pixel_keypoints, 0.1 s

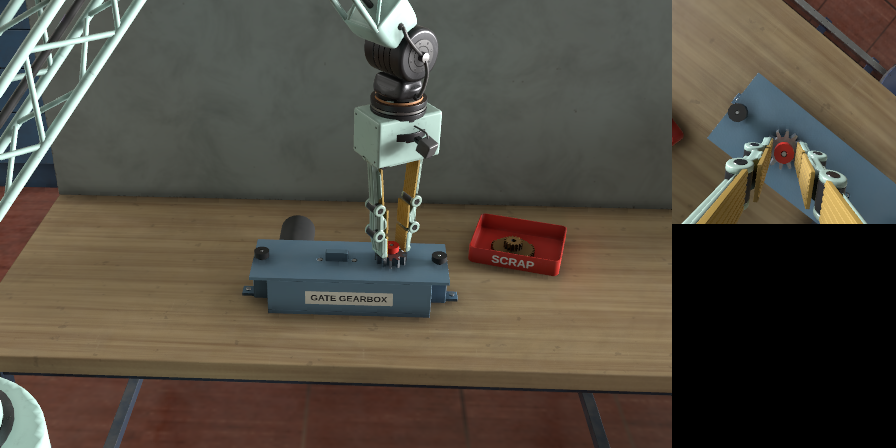R 96 25 1489, -1 87 50, -88 23 -42, 33. Base. Camera 884, 1 -87 -50

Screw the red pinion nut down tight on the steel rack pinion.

R557428500563516498545524502 B500500500
